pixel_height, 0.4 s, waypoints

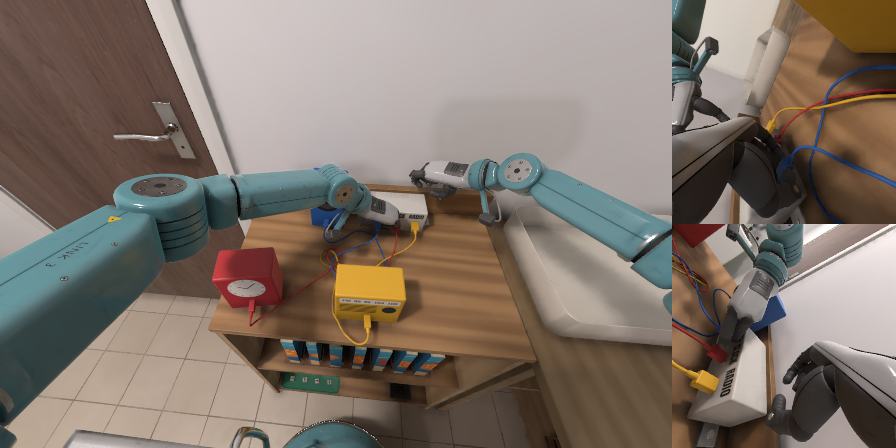R 222 435 496, -10 88 46, -83 -32 45, 10, tips 18 29 107, 18 64 108, 6 44 74. L 108 511 444, 3 91 40, -100 1 6, 6, tips 18 -32 107, 18 -61 107, 6 -46 62. Base. Head 6 49. Camera 542, 0 75 66, 100 0 0

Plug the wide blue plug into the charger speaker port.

R423189107500500500501t500500500i500500500m500500500 L374222031500499500494t502480489i505520485m500500500 B500500500 E499500
